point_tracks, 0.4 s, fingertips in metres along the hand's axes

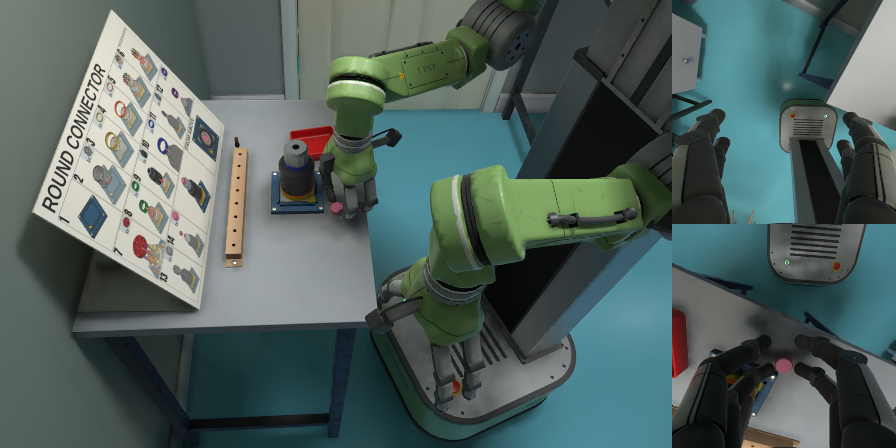R 18 -42 922, -4 58 81, 48 72 -49, 25, tips 19 -21 146, 18 20 145, -18 19 145, -18 -19 145. L 109 143 636, -4 58 81, -40 -75 52, 126, tips 18 74 147, 18 -74 147, -18 -74 147, -18 74 147. Base. Camera 749, 4 -58 -81
0: (349.8, 152.6, 0.824)
1: (339.2, 190.6, 0.933)
2: (351.5, 208.3, 0.911)
3 thumb: (0.019, -0.021, 0.146)
4 index: (0.018, 0.020, 0.145)
5 middle: (-0.018, 0.019, 0.145)
6 ring: (-0.018, -0.019, 0.145)
10: (444.3, 293.1, 0.539)
11: (396.4, 290.5, 0.674)
12: (454.6, 394.9, 0.598)
13 thumb: (0.018, 0.074, 0.147)
14 index: (0.018, -0.074, 0.147)
15 middle: (-0.018, -0.074, 0.147)
16 ring: (-0.018, 0.074, 0.147)
base: (0.000, 0.000, 0.000)

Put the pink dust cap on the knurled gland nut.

0: (349.8, 155.4, 0.829)
1: (338.2, 191.6, 0.939)
2: (352.4, 212.0, 0.914)
3 thumb: (0.019, -0.024, 0.146)
4 index: (0.018, 0.024, 0.147)
5 middle: (-0.018, 0.023, 0.147)
6 ring: (-0.018, -0.024, 0.147)
10: (444.2, 293.1, 0.539)
11: (396.4, 290.4, 0.674)
12: (454.6, 394.8, 0.598)
